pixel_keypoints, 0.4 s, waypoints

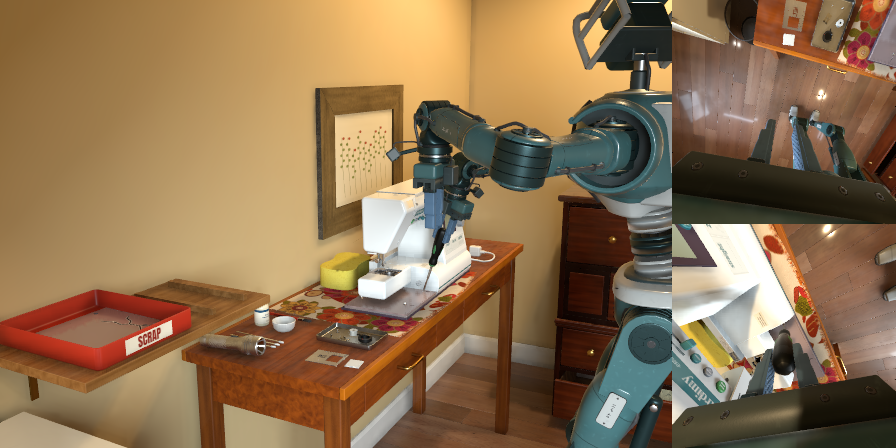R 292 34 1891, -23 90 37, 69 42 -60, 25. L 197 -6 1379, 1 98 22, 49 -20 85, 24. Base. Camera 1382, -2 -98 -21

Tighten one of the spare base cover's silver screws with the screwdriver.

R615457500599515492606517508 L597406500600490502591497498 B500500500
